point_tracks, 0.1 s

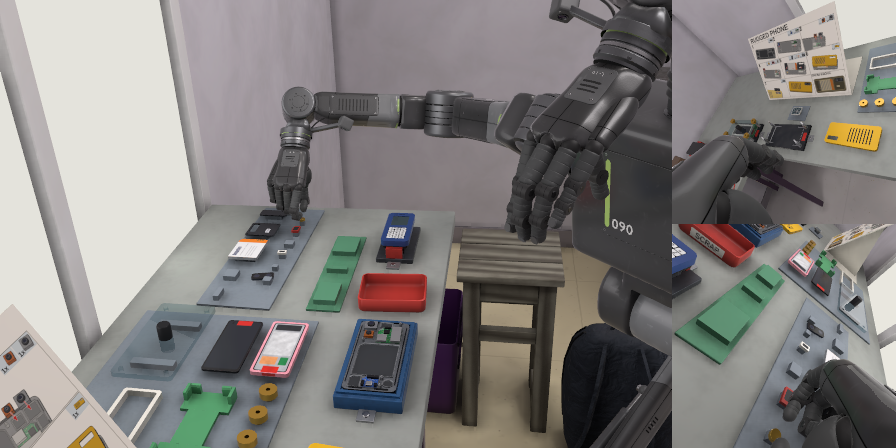R -71 -15 1464, 7 89 45, -23 45 -86, 7, tips 17 31 107, 18 63 108, 6 43 74, -10 40 66, -21 39 59. L 221 -19 712, 7 89 45, 84 -30 46, 96, tips 15 12 123, 21 -106 124, 4 -106 125, -13 -107 122, -28 -104 102. Base. Camera 660, -7 -89 -45
0: (293.9, 160.2, 1.410)
1: (301.5, 212.5, 1.475)
2: (297.9, 218.4, 1.452)
3: (0.017, 0.031, 0.107)
4: (0.018, 0.063, 0.108)
5: (0.006, 0.043, 0.074)
6: (-0.010, 0.040, 0.066)
7: (-0.021, 0.039, 0.059)
10: (568.4, 85.2, 0.658)
11: (598.9, 188.0, 0.739)
12: (517.2, 221.7, 0.685)
13: (0.015, 0.012, 0.123)
14: (0.021, -0.106, 0.124)
15: (0.004, -0.106, 0.125)
16: (-0.013, -0.107, 0.122)
17: (-0.028, -0.104, 0.102)
base: (0.000, 0.000, 0.000)

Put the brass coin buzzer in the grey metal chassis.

0: (294.6, 165.1, 1.415)
1: (302.0, 216.9, 1.480)
2: (298.3, 223.0, 1.456)
3: (0.018, 0.030, 0.107)
10: (568.5, 85.2, 0.658)
11: (599.0, 187.9, 0.739)
12: (517.3, 221.7, 0.685)
